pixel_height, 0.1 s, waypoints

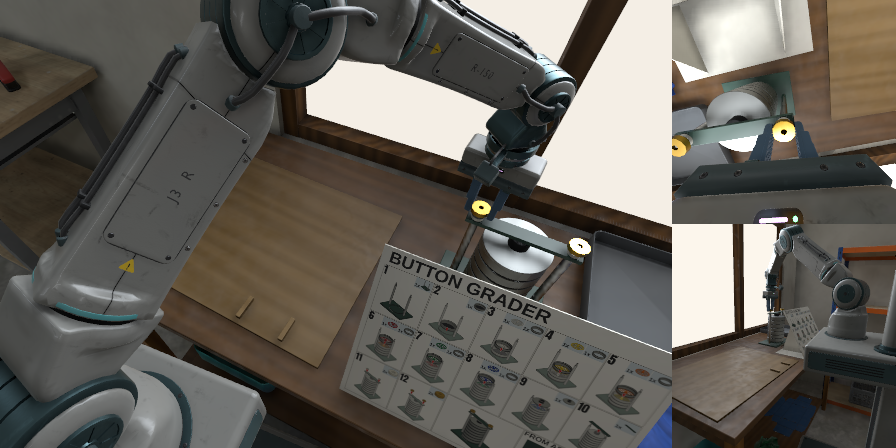R 255 504 443, 0 100 0, -84 0 55, 29. Base. Camera 753, 1 78 63, 100 -2 0

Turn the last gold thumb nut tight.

R481206249500499500514 B500500500
